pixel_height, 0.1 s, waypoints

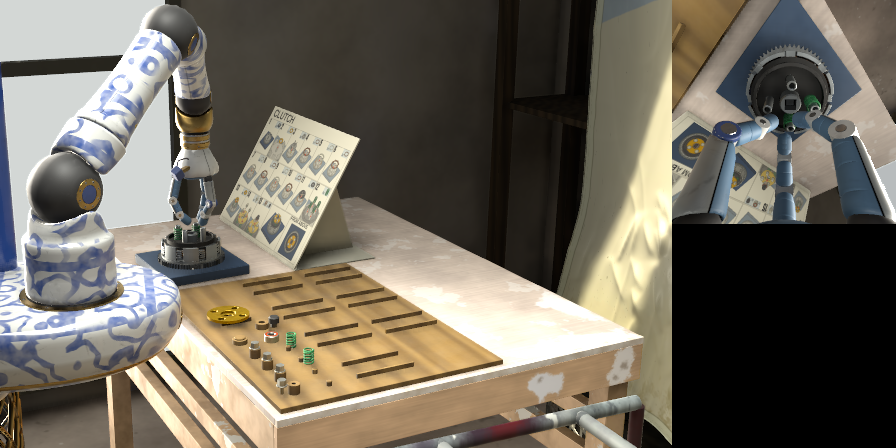R -280 601 2058, 0 100 1, -70 -1 72, 20, tips 0 -16 146, 18 9 147, -15 9 146. Base. Camera 708, 0 29 96, 100 -1 0

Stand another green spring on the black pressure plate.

R220232111499500500510t500493500i502502500m495502500 B500500500
